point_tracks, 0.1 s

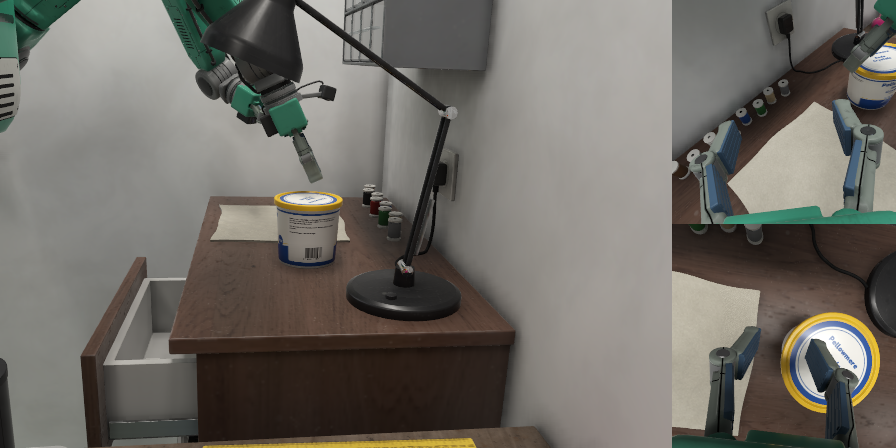R -39 -92 1073, 40 88 27, 7 26 -96, 45. L -96 -206 1253, 76 54 -36, -53 19 -83, 83. Camera 1186, 4 -96 -26
0: (284.6, 108.7, 1.041)
1: (312.1, 168.2, 1.104)
2: (313.6, 174.7, 1.042)
10: (247.9, 97.3, 1.296)
11: (273.9, 125.2, 1.210)
12: (303.0, 122.7, 1.295)

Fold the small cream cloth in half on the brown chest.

0: (289.4, 113.0, 1.064)
1: (315.8, 171.3, 1.123)
2: (318.7, 176.3, 1.075)
10: (257.0, 98.9, 1.295)
11: (287.1, 131.1, 1.222)
12: (308.9, 130.4, 1.309)
